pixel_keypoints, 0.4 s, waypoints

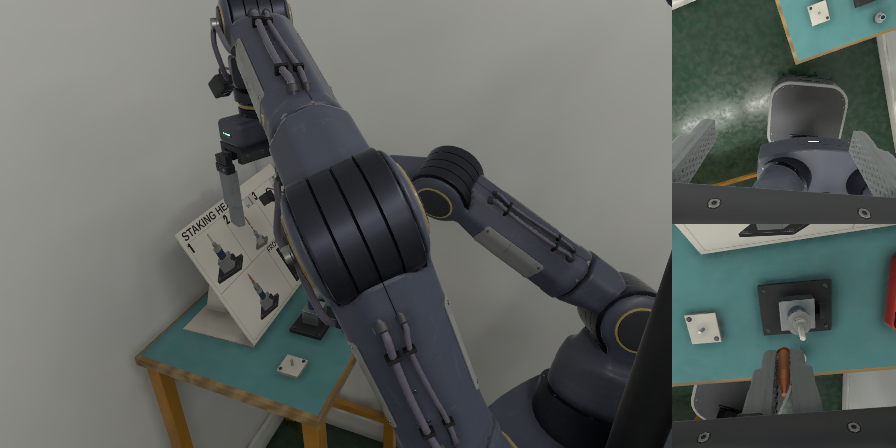R -62 87 1026, 5 88 47, 40 -45 79, 9. L -81 -31 640, 5 88 47, 74 -35 57, 110. Base. Camera 736, -5 -88 -47

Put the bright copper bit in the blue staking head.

R470489523471565525476557519 L429333500 B500500500
